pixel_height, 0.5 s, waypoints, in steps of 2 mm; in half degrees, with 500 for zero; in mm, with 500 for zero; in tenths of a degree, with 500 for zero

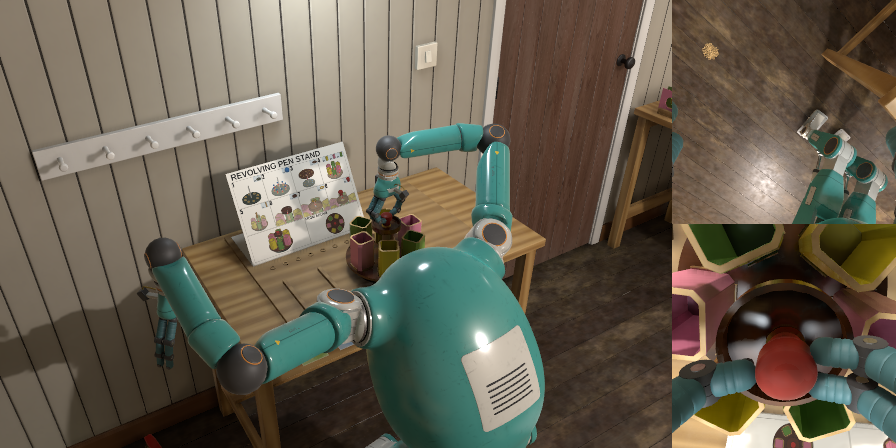R 116 1035 1598, -2 100 0, -76 -1 -65, 28, tips 0 -24 129, 12 22 131, -12 21 131. L -381 989 1055, 0 100 0, 32 0 95, 126, tips 0 75 145, 12 -74 147, -12 -74 147. Base. Camera 1998, -2 55 84, 100 3 0

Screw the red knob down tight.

R386218482502377499508t500496500i500504500m500505499 L181338505 B500500500
